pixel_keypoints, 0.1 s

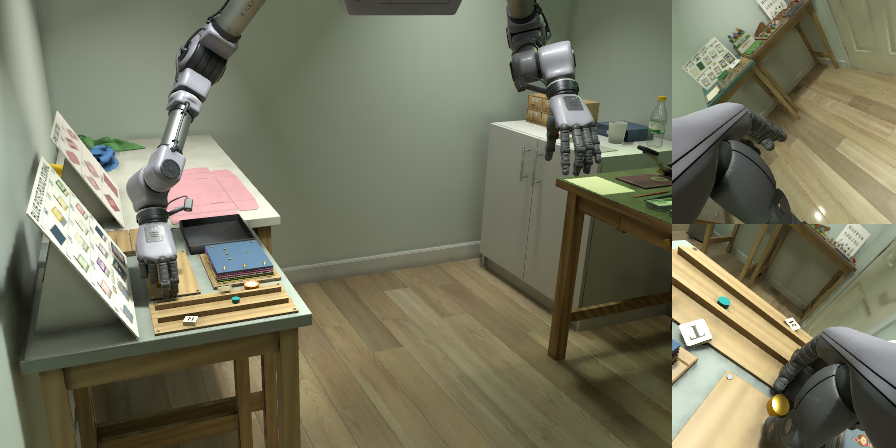R -349 134 1354, 1 94 33, 34 31 -89, 26, tips 15 26 124, 22 67 125, 5 67 125, -11 40 66, -27 38 59. L 466 -129 1347, 0 94 33, -8 -33 94, 96, tips 15 12 123, 26 -105 124, 5 -106 125, -16 -106 122, -40 -102 103. Base. Camera 595, 0 -94 -33

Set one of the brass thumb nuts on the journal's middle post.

R328514501332586503335601499t500500500i500500500r500500500l500500500 L728320500 B500500500
